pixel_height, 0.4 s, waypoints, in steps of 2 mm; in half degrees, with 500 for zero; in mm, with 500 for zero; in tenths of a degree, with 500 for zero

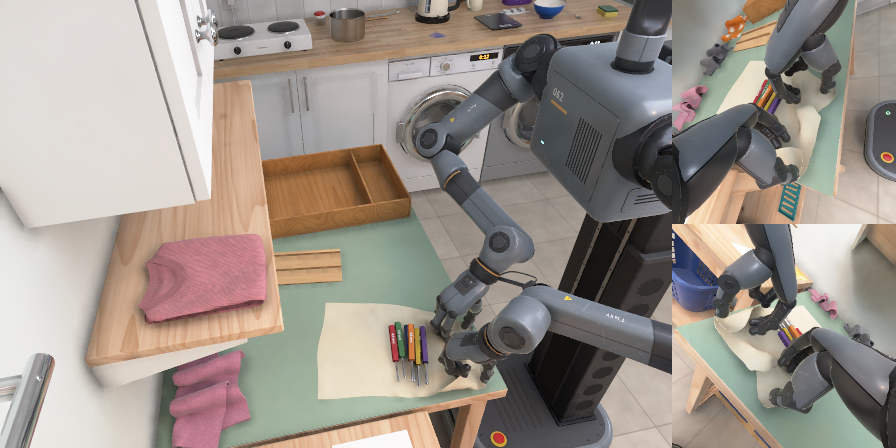R 225 855 649, -3 100 -2, -90 -4 -43, 36, tips 17 21 123, 26 73 125, 6 73 125, -13 40 66. L 233 850 537, 17 98 -11, 81 -20 -55, 36, tips 17 -20 124, 26 -73 125, 6 -73 124, -13 -40 67. Base. Camera 1699, -3 64 77, 100 5 0

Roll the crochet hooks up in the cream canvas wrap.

R454328421500500500501t500500500i500500500m500500500r500500501 L469371424498500497499t500500500i500500500m500500500r500500500 B500500500
